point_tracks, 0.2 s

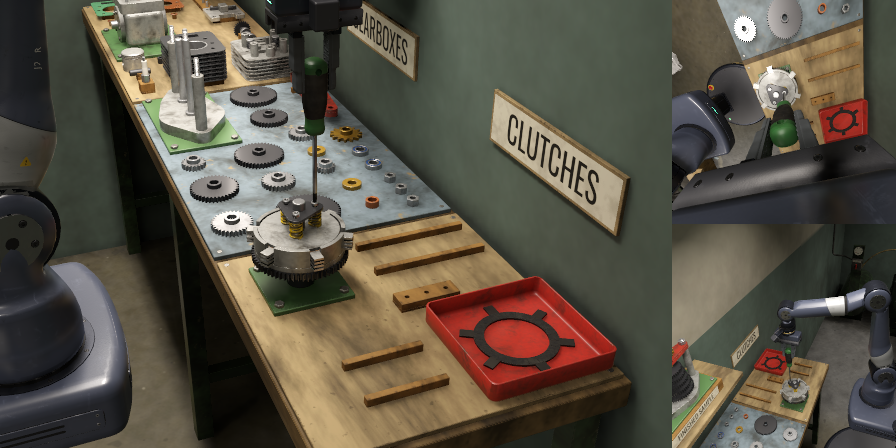R -28 -182 1116, -1 87 50, 93 -18 33, 31. Base. Camera 715, 0 -86 -51
0: (313.0, -15.0, 1.056)
1: (294.2, 82.1, 1.107)
2: (331.8, 77.2, 1.124)
base: (0.000, 0.000, 0.000)

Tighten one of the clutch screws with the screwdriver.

0: (314.2, -11.8, 1.057)
1: (298.8, 81.5, 1.120)
2: (330.8, 83.4, 1.115)
